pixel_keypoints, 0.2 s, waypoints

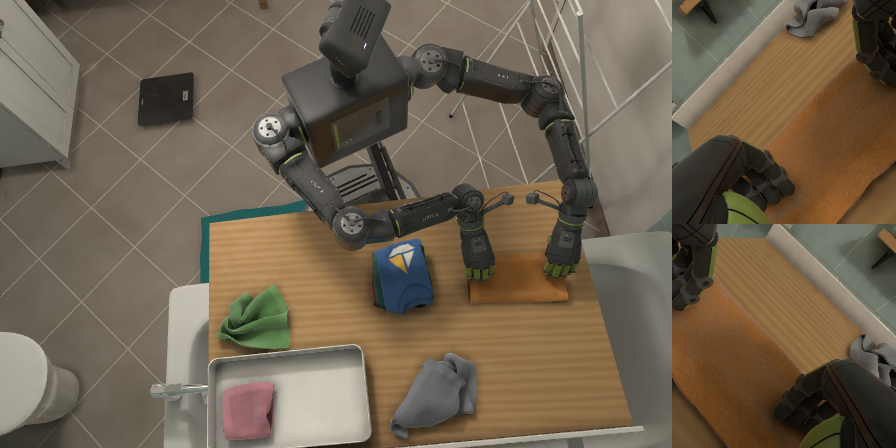R 388 110 1406, 13 44 89, 25 85 -46, 35, tips 15 22 124, 21 71 125, 4 72 125, -13 72 121, -28 73 109. L 563 100 1389, 9 44 89, 23 -88 41, 34, tips 15 -22 125, 21 -71 126, 4 -72 125, -12 -71 122, -27 -73 109. Base. Camera 2248, -11 -37 -92

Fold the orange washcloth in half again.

R648535501639550499646573502t500505500i500495500m500495500r500496500l500495500 L722530502710545500709568503t500494500i500506500m500505500r500505500l500505500 B500500500
